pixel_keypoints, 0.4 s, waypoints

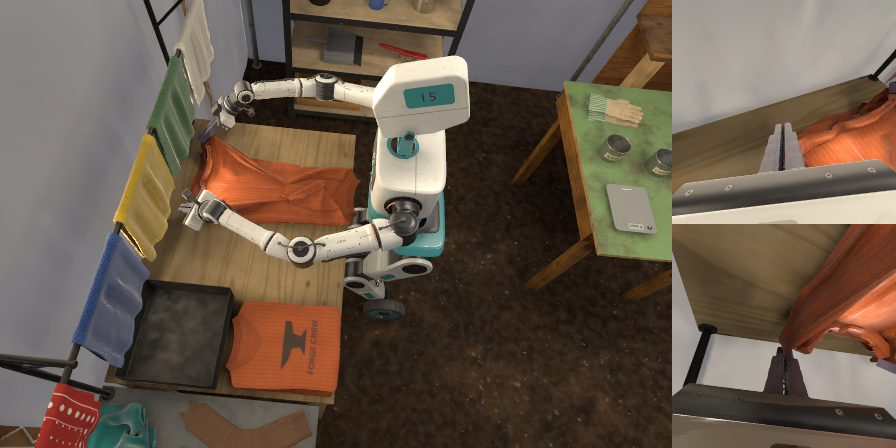R -510 -330 1718, -71 55 45, 24 78 -58, 3. L -537 -55 1583, -64 -6 77, 40 -88 26, 4. Base. Camera 2304, 6 -45 -89

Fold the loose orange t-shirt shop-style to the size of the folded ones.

R389332519372364514372366517 L362495497352483498346496498 B500500500
